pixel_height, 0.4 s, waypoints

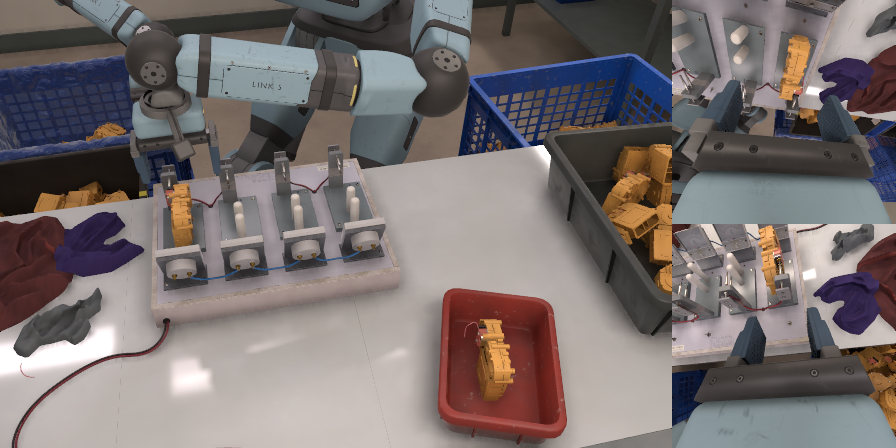R -304 594 891, 18 50 -85, -98 0 -21, 52. L -238 555 732, 1 100 0, -98 1 -21, 94. Camera 753, 0 68 73, 100 0 0

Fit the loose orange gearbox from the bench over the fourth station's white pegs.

R160109182501501501500 L190149215500500500500
